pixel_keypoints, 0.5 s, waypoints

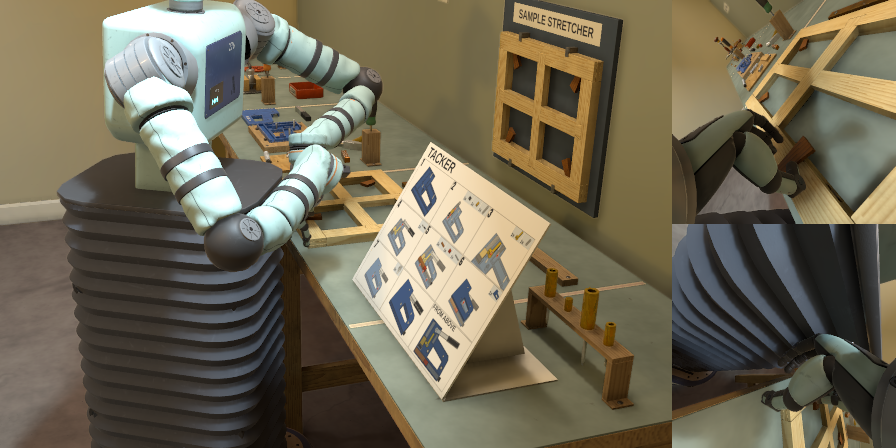R -81 31 1638, 22 79 58, -82 -17 55, 38, tips 13 14 105, 18 65 105, 3 65 105. L -59 -25 1820, 0 93 37, 15 37 -92, 19, tips 14 -17 90, 14 -61 91, 5 -36 62. Base. Camera 693, 0 -93 -37

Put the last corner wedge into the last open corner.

R443449500471526499447518501t500499500i500500500m500500500 L472381492473464494471456491t500500501i500500500m500500500 B500500500
